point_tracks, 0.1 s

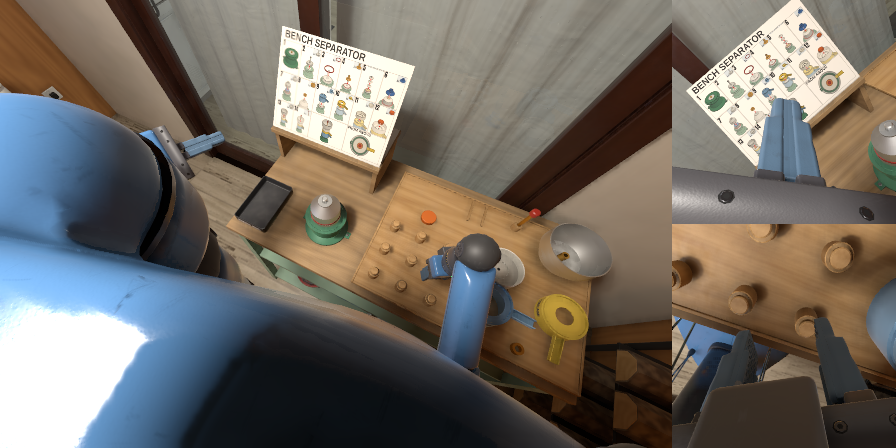R 269 138 731, -3 37 93, 100 -4 5, 48. L -236 -166 527, 71 -51 48, 39 86 32, 0. Base. Camera 882, 0 -44 -90
0: (453.3, 263.6, 0.619)
1: (421.5, 274.2, 0.729)
2: (445.9, 273.0, 0.733)
10: (151.5, 162.8, 0.469)
11: (217.9, 143.2, 0.530)
12: (212.5, 133.5, 0.523)
base: (0.000, 0.000, 0.000)

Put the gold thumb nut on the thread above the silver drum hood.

0: (472.9, 277.3, 0.614)
1: (438.3, 286.2, 0.724)
2: (463.2, 285.8, 0.726)
10: (151.6, 162.7, 0.469)
11: (218.0, 143.2, 0.530)
12: (212.5, 133.3, 0.524)
